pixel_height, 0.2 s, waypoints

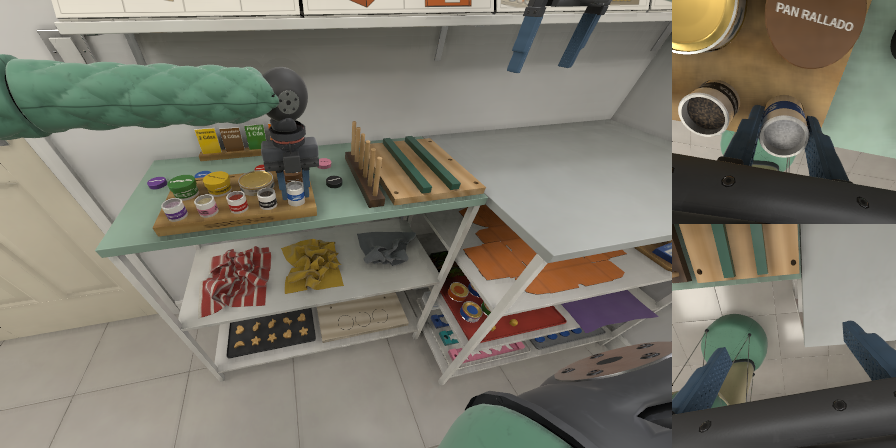R 356 88 517, 0 100 0, 94 0 34, 110. L -94 344 494, 0 100 0, 98 0 20, 39. Base. Camera 397, 0 67 74, 100 0 0

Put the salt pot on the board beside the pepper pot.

R542060309 L295194046500500500491 B500500500
